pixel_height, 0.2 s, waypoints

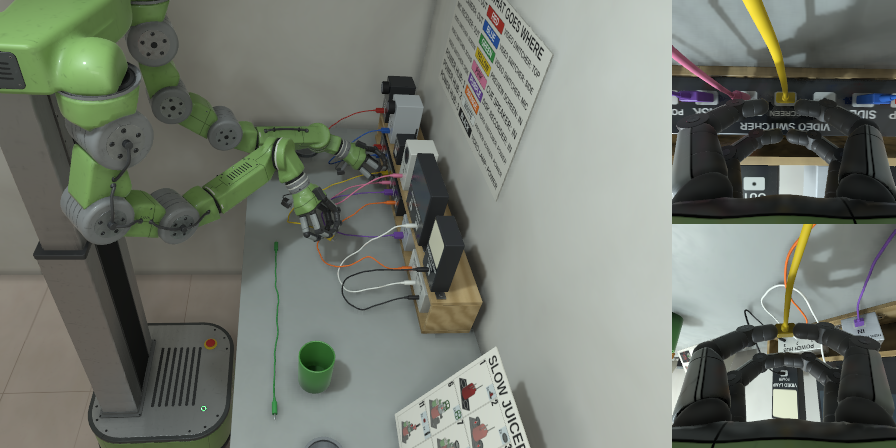R 70 946 983, 58 76 -30, 46 0 89, 14, tips 18 -13 130, 18 17 131, -18 5 131, -18 -5 131. L 248 1009 1379, 90 43 7, -8 -1 100, 25, tips 19 17 130, 18 -23 130, -18 -8 131, -18 11 130. Base. Camera 1070, 6 68 73, 100 -9 0

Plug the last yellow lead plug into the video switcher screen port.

R338228130498489495486t501517489i497474482m500474479r500525480 L377162083500502502498t500500500i500503500m500497500r500503500 B500500500
